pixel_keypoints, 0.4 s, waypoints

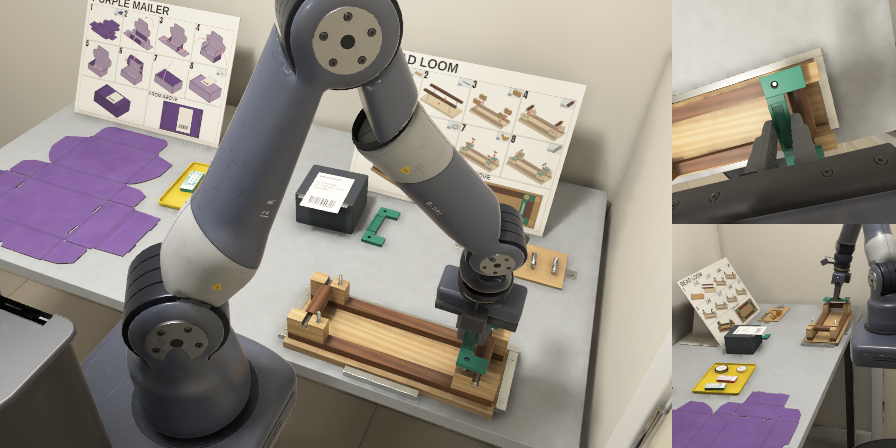R 200 160 896, 6 63 77, 92 26 -28, 18. Base. Camera 789, 2 -77 -64

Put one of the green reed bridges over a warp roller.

R644601509626665505640671511 B500500500
